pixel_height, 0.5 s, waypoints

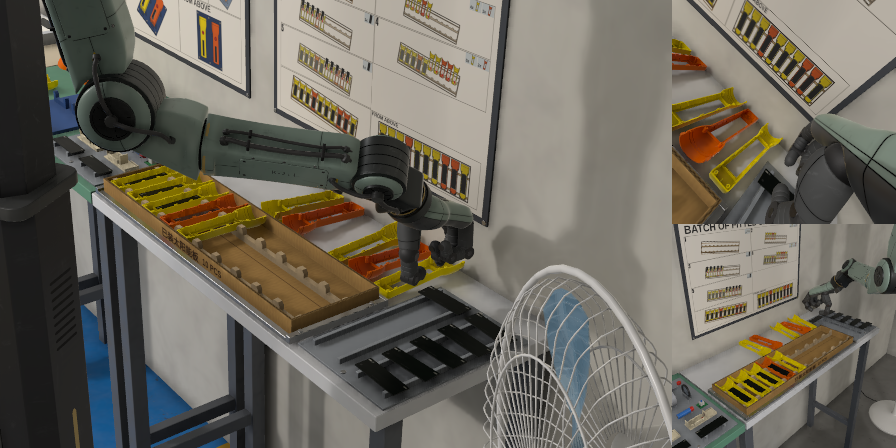R 161 821 1431, 9 100 3, 67 -8 74, 16, tips 22 32 129, 23 81 130, 8 53 90, -13 48 80. Base. Camera 870, 1 46 89, 100 -2 0

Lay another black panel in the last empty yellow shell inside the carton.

R452289035501514501499t500500500i500500500m500500500r500500500 B500500500
